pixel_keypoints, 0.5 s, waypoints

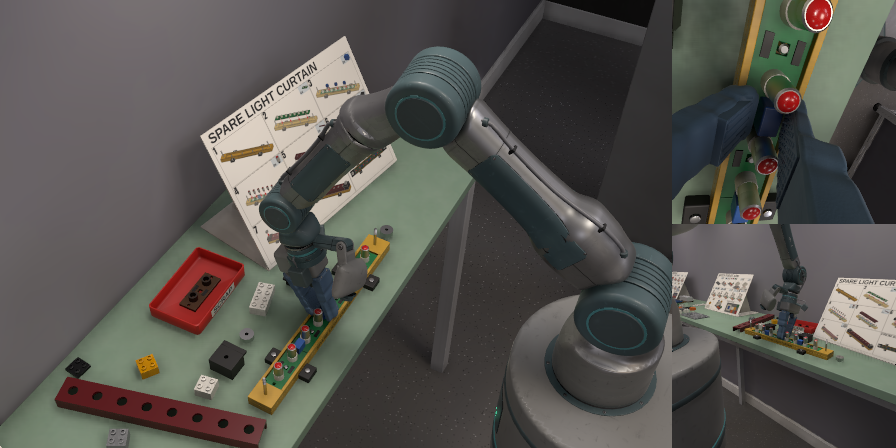R -13 158 1585, 27 77 58, 83 12 -55, 20. Base. Camera 1276, 0 -70 -71

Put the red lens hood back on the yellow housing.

R469499453478575456499582454 B500500500
